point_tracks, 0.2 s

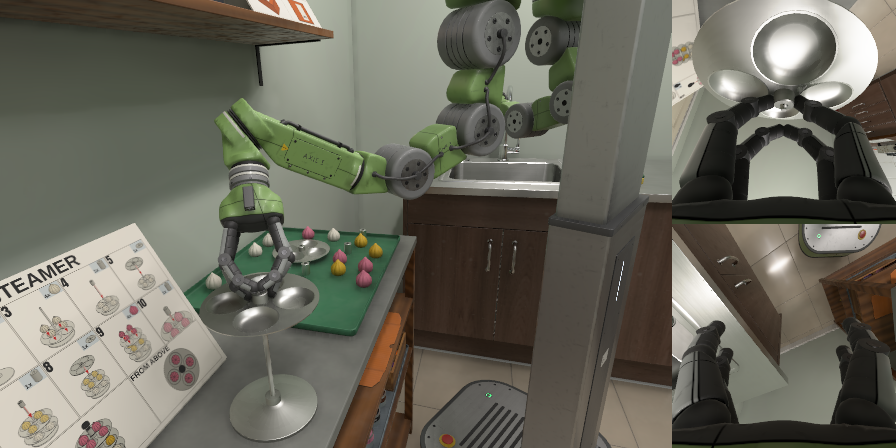R 451 -247 1453, 5 94 33, -73 27 -63, 126, tips 18 -74 147, 18 74 147, -18 74 147, -18 -74 147. L -108 90 572, 14 95 -29, 99 -11 14, 17, tips 19 16 146, 18 -17 146, -18 -5 142, -18 5 142. Base. Camera 490, -5 -94 -33
0: (463.6, 118.9, 1.413)
1: (472.4, 150.4, 1.499)
2: (450.6, 156.9, 1.407)
3: (0.018, -0.074, 0.147)
4: (0.018, 0.074, 0.147)
5: (-0.018, 0.074, 0.147)
6: (-0.018, -0.074, 0.147)
10: (250.7, 206.8, 0.606)
11: (271.1, 285.5, 0.574)
12: (244.2, 288.8, 0.569)
13: (0.019, 0.016, 0.146)
14: (0.018, -0.017, 0.146)
15: (-0.018, -0.005, 0.142)
16: (-0.018, 0.005, 0.142)
base: (0.000, 0.000, 0.000)

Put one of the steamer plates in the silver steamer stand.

10: (253.7, 231.3, 0.619)
11: (269.1, 310.1, 0.586)
12: (253.0, 312.3, 0.583)
13: (0.019, -0.005, 0.136)
14: (0.018, 0.014, 0.130)
15: (-0.018, 0.013, 0.132)
16: (-0.018, -0.012, 0.133)
